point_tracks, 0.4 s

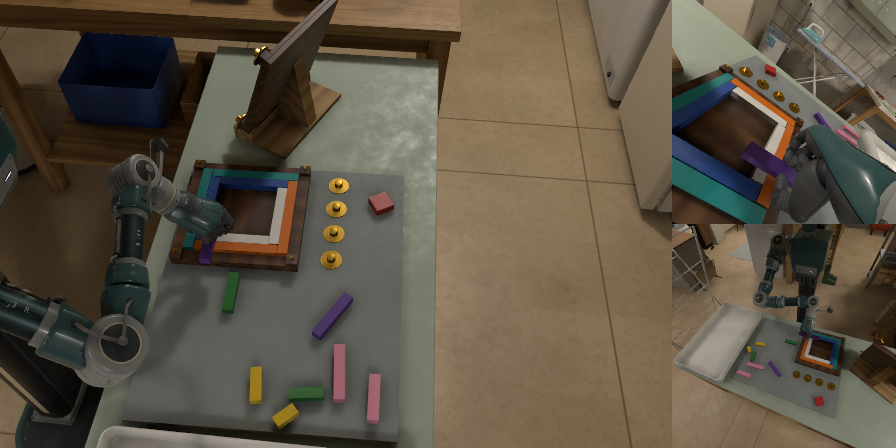R -258 20 1306, 1 55 83, 100 6 -6, 8, tips 18 30 107, 18 62 108, 6 44 63, -10 43 56, -22 42 51. Base. Camera 1144, -1 -59 -81
0: (198.9, 198.3, 1.206)
1: (203.5, 232.0, 1.306)
2: (216.8, 232.9, 1.305)
3: (0.018, 0.030, 0.107)
4: (0.018, 0.062, 0.108)
5: (0.006, 0.044, 0.063)
6: (-0.010, 0.043, 0.056)
7: (-0.022, 0.042, 0.051)
base: (0.000, 0.000, 0.000)

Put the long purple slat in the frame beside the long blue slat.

0: (208.6, 168.4, 1.262)
1: (214.4, 202.2, 1.363)
2: (223.5, 202.8, 1.362)
3: (0.017, 0.037, 0.103)
4: (0.019, 0.053, 0.104)
